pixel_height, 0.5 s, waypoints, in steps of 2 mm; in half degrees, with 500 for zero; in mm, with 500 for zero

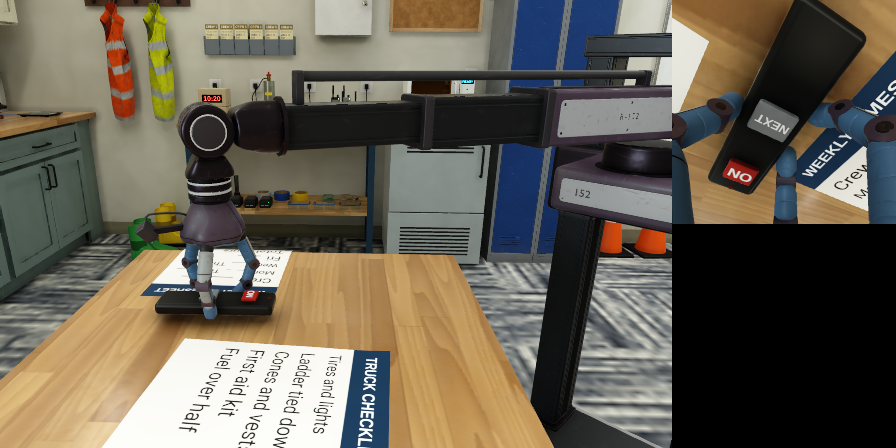R -174 333 671, 0 100 0, 3 0 100, 50, tips 0 -42 147, 24 15 145, -23 16 145. Camera 1260, 0 31 95, 100 -1 0

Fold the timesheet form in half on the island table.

R201286464500502500485t500523494i499486497m503483496
